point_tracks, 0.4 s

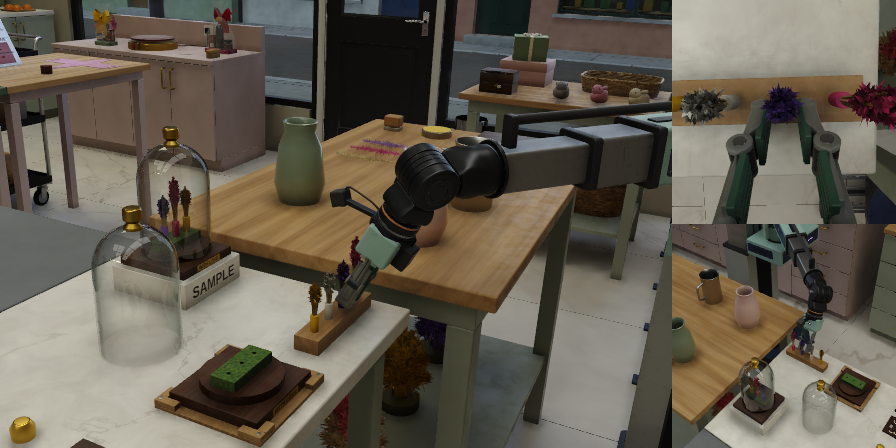R 23 105 1084, -44 74 50, 45 -30 84, 22. Base. Camera 490, 3 -94 -35
0: (388.1, 234.0, 1.023)
1: (344.3, 297.2, 1.066)
2: (356.1, 286.8, 1.101)
base: (0.000, 0.000, 0.000)

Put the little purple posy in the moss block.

0: (384.8, 236.9, 1.027)
1: (341.3, 299.8, 1.070)
2: (353.2, 289.3, 1.105)
